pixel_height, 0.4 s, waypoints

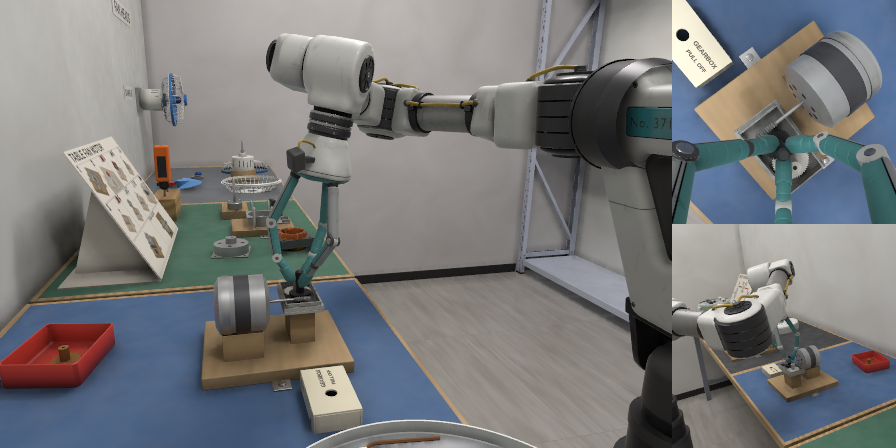R -53 243 660, -21 98 -3, -59 -10 80, 8, tips 0 -12 199, 7 4 199, -10 5 199. Camera 357, 0 24 97, 100 0 0

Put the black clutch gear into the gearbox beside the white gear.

R298273117500500500505t500497500i502502500m497502500
